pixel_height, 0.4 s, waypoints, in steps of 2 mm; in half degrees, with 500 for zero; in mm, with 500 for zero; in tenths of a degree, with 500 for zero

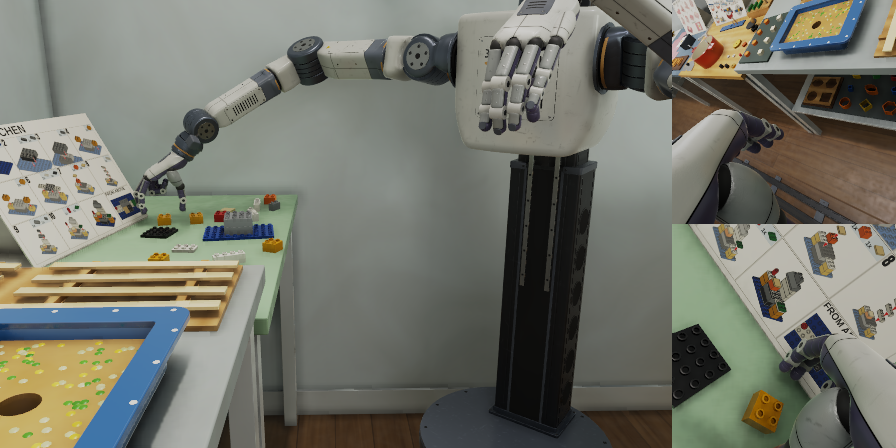R -430 348 1441, 0 100 0, -98 0 -21, 76, tips 15 1 124, 23 92 125, 6 92 125, -10 40 66, -21 39 60. L 203 65 699, 0 100 0, 63 0 77, 96, tips 15 12 123, 21 -106 124, 4 -106 125, -13 -107 122, -28 -104 102. Base. Camera 1150, 0 26 96, 100 1 0

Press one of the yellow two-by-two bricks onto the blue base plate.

R163213393500499500482t500511500i501489500m500491500r500500500l500500500 L512115543 B500500500
